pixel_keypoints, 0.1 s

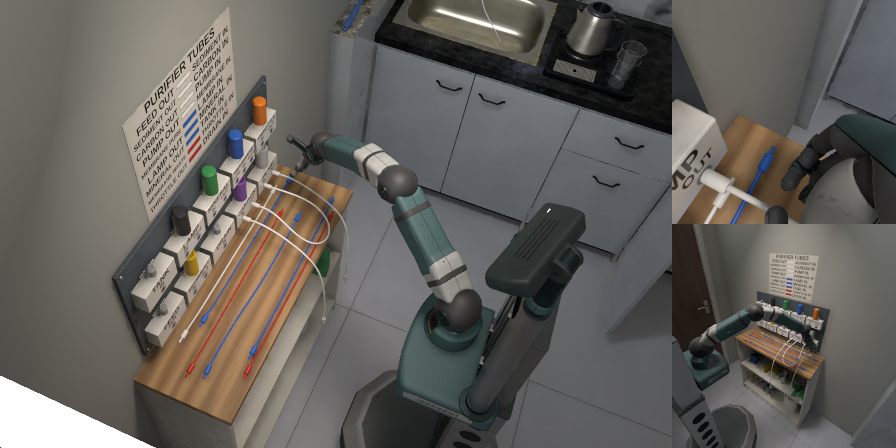R -136 -161 2096, -58 63 51, 28 -43 85, 8, tips 18 30 107, 18 64 108, 6 43 74. Base. Camera 2517, 6 -59 -80

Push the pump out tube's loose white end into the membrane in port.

R494387486474433484476426489t500499500i500500500m500500500 B500500500
